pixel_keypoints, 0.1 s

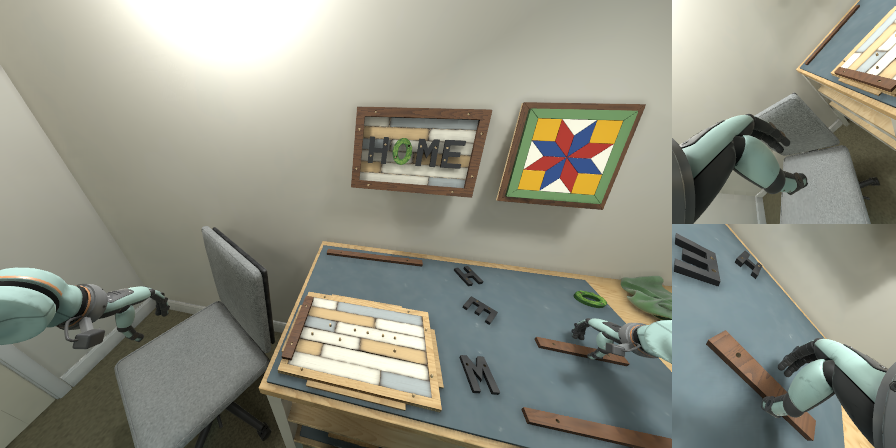R 640 312 588, 0 84 54, 24 -52 82, 40, tips 12 14 105, 18 66 105, 4 66 105. L -370 198 456, -1 84 54, -17 53 -83, 41, tips 13 -12 105, 18 -66 105, 3 -66 106. Base. Head 0 27. Camera 621, 0 -84 -54

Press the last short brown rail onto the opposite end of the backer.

R773641512750698517737669505t500504500i500495500m500495500 L285583500300670494328625505i500500500 B500500500 E500500
